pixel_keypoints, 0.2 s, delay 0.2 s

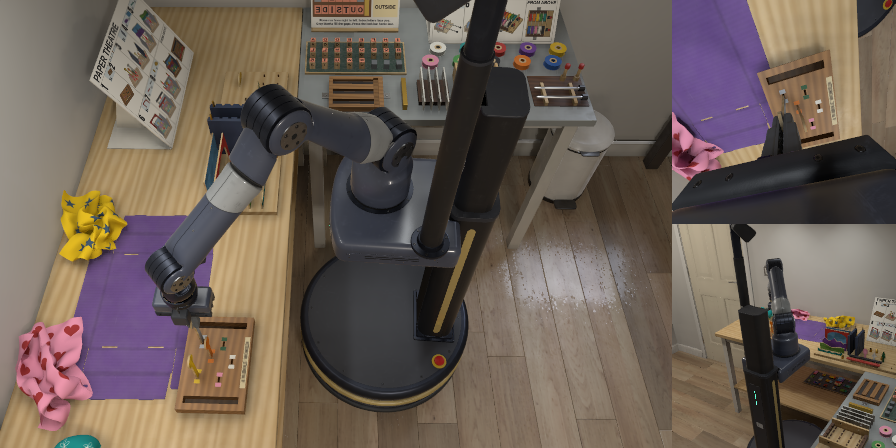R -306 208 1242, -1 56 83, 100 2 0, 3. Base. Camera 1293, 0 -56 -83

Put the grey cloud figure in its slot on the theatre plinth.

R347605503354643503362644503 B500500500
